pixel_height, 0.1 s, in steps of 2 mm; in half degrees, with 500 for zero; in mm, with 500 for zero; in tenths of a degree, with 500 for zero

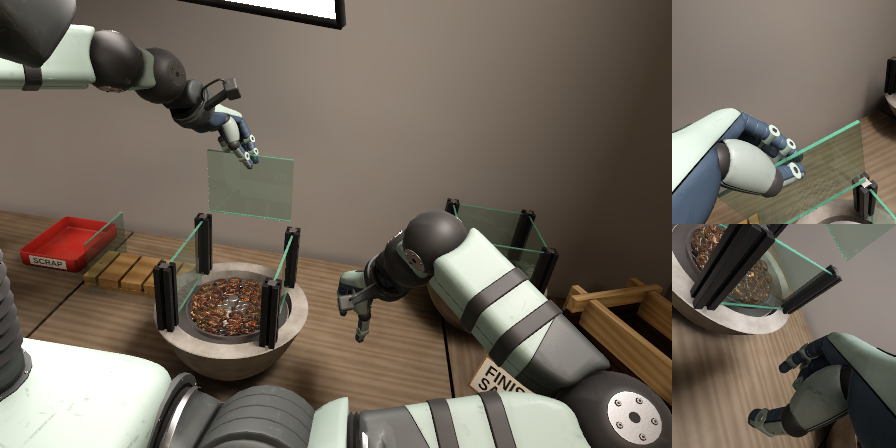R 78 472 571, 1 100 0, -40 0 92, 30, tips 13 10 105, 12 69 105, 5 36 62, -8 34 55. L -109 293 735, 51 86 -1, -9 4 -100, 0, tips 13 -32 104, 19 -44 105, 6 -44 106, -9 -32 50. Base. Camera 1490, 5 47 88, 99 -11 0

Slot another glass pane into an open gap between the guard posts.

R350321509500500500501t500500500i500500500m500500499r500500499 L247163595500500499501t502481492i498508497m499507496r500500500 B500500500
